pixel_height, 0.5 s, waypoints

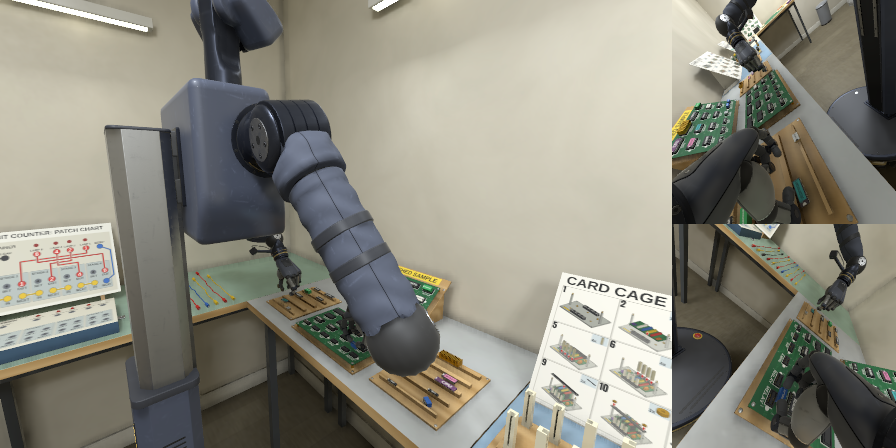R 49 464 736, 0 100 -1, -63 0 78, 8, tips 18 31 107, 18 62 108, 6 45 63, -10 43 56, -22 42 51. L -189 468 1083, 0 100 0, -66 1 75, 28, tips 16 -17 107, 17 -76 108, 6 -43 74, -10 -40 66, -21 -39 59. Base. Camera 506, 0 18 98, 100 0 0

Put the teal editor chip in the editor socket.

R353349028500500500492t500505497i501494498m500499500r500499501l500500500 L284293030501502501501t500500500i499499500m500500500l500500499 B500500500
